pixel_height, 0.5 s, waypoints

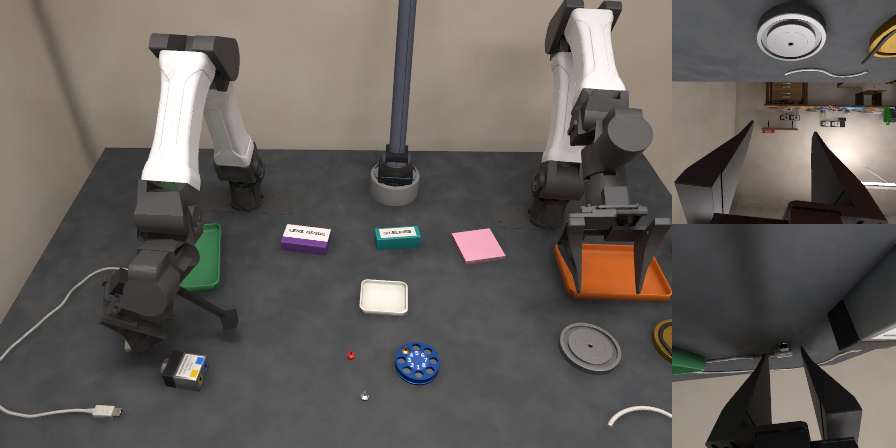R -306 705 524, -65 75 -13, 21 2 -98, 42. L 386 593 530, -7 46 -88, 97 -16 -17, 75. Camera 725, 0 67 74, 100 0 0

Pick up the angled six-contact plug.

R139339014498499500500
